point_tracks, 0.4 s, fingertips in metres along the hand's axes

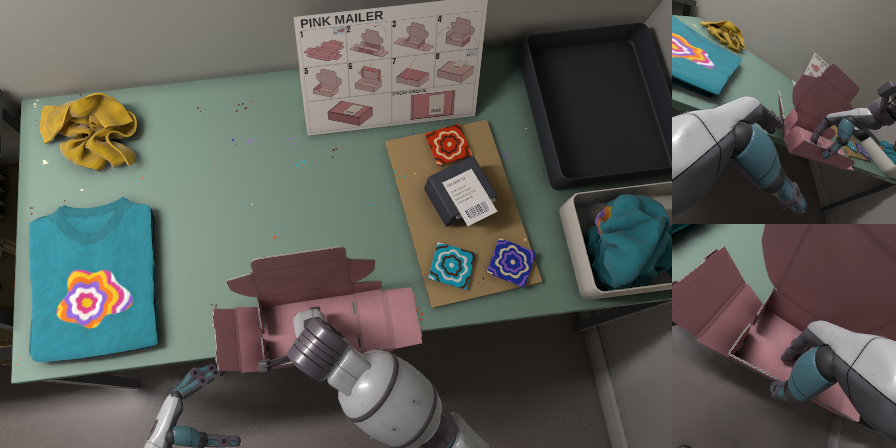R -50 278 1253, 6 66 75, -10 -74 67, 55, tips 28 39 154, 29 106 159, 5 122 154. L -225 368 1196, 89 -9 45, 27 89 -36, 119, tips 21 13 152, 30 -130 153, 6 -130 155. Base. Camera 2106, 0 -30 -95
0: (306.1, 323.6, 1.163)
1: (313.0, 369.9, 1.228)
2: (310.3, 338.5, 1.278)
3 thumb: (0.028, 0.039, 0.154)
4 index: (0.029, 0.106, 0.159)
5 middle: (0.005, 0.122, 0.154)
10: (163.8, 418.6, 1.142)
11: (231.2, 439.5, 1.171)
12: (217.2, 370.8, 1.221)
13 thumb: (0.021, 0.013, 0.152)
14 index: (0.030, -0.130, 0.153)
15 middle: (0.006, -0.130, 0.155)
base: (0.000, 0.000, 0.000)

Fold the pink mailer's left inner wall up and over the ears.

0: (306.2, 323.6, 1.173)
1: (312.7, 368.4, 1.237)
2: (310.5, 344.1, 1.280)
3 thumb: (0.028, 0.042, 0.153)
4 index: (0.029, 0.107, 0.159)
5 middle: (0.005, 0.121, 0.156)
10: (186.7, 414.0, 1.120)
11: (254.7, 435.6, 1.149)
12: (239.7, 365.7, 1.198)
13 thumb: (0.021, 0.014, 0.152)
14 index: (0.030, -0.129, 0.154)
